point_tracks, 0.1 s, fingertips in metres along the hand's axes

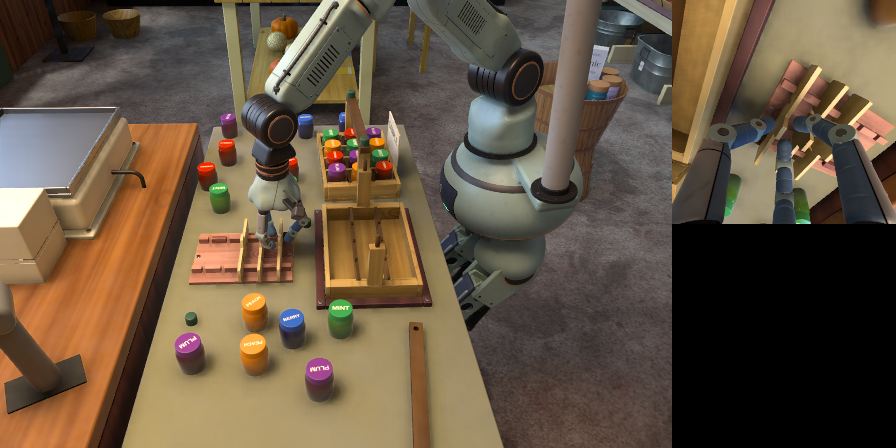R -116 25 1019, -2 78 62, -100 2 -5, 25, tips 0 -21 147, 18 10 147, -17 10 147. Base. Camera 715, 1 -78 -63
0: (272.9, 185.1, 0.945)
1: (287.8, 235.4, 1.020)
2: (264.8, 235.8, 1.018)
3 thumb: (0.000, -0.021, 0.147)
4 index: (0.018, 0.010, 0.147)
5 middle: (-0.017, 0.010, 0.147)
base: (0.000, 0.000, 0.000)

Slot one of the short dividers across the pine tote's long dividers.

0: (273.2, 188.2, 0.949)
1: (287.9, 238.1, 1.025)
2: (265.1, 238.5, 1.022)
4 index: (0.018, 0.011, 0.147)
